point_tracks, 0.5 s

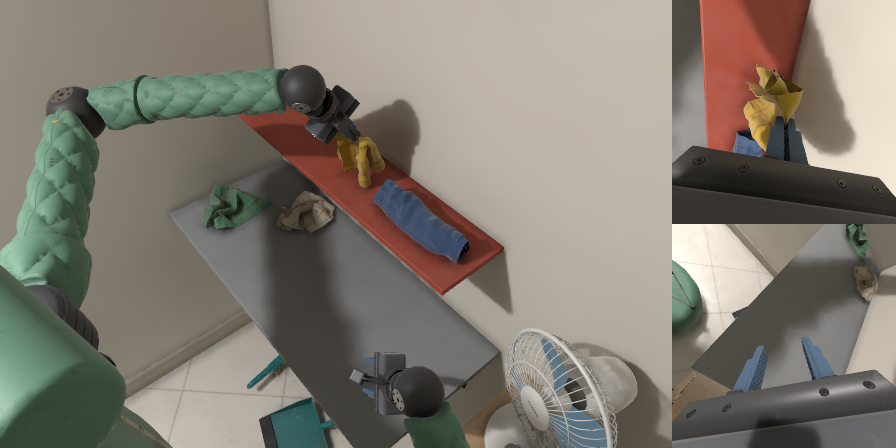R 70 318 1087, -35 13 93, 2 -99 15, 49. L 38 -202 1165, 49 27 83, 62 -78 -11, 3. Base. Camera 1164, 0 -69 -72
0: (394.4, 383.5, 0.976)
1: (368.2, 391.6, 1.082)
2: (368.5, 357.8, 1.093)
10: (325.2, 108.9, 1.065)
11: (355.2, 129.0, 1.164)
12: (348.8, 137.2, 1.166)
base: (0.000, 0.000, 0.000)

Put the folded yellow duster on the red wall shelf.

0: (394.4, 383.4, 0.976)
1: (368.2, 391.5, 1.082)
2: (368.5, 357.7, 1.093)
10: (342.5, 106.5, 1.093)
11: (370.8, 125.4, 1.191)
12: (365.5, 132.4, 1.193)
